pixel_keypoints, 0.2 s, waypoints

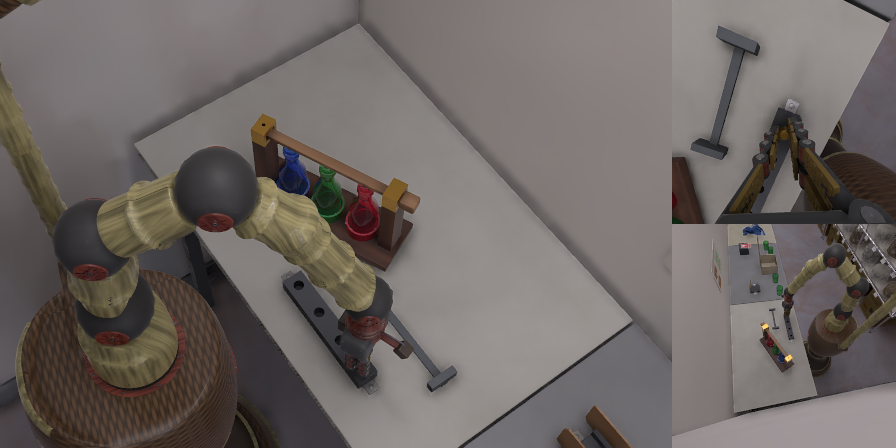R 49 260 1799, -1 49 87, -51 74 -43, 15. Base. Camera 1756, 1 -49 -87

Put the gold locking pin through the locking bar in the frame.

R527664496528691496521709497 B500499500
